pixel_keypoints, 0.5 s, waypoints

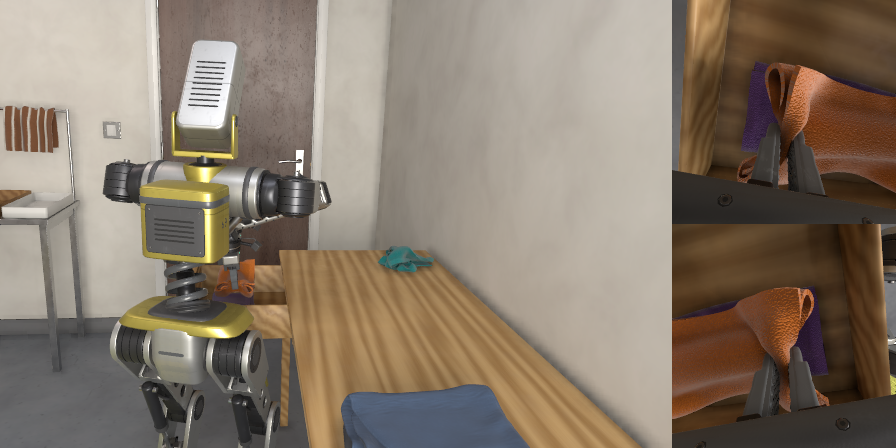R -326 194 1632, 4 94 34, 15 33 -93, 10. L -355 149 1811, 7 98 17, 15 16 -98, 9. Base. Camera 1363, 5 -97 -24

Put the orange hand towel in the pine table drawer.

R394559507397607504398611509 L396532505399581509400578503 B500500500
